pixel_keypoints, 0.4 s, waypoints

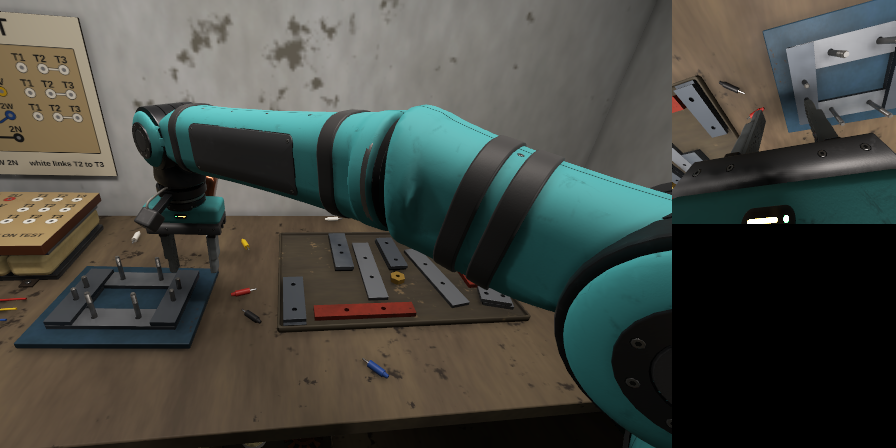R -243 69 601, -7 87 49, -100 -2 -10, 56. Camera 465, 7 -87 -48

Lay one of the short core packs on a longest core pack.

R456490560476575557434577550
